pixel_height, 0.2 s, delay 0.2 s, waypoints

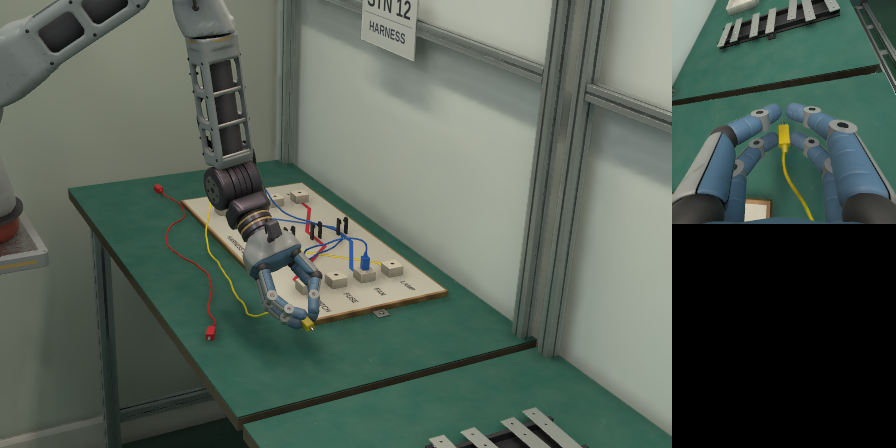R -23 738 1372, 51 63 -59, -85 24 -47, 4, tips 18 -10 146, 18 10 146, -18 13 148, -18 -13 148. Base. Camera 817, 1 39 92, 100 -4 0

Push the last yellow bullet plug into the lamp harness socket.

R311299092519502496501t500499500i500501500m500493497r500507498
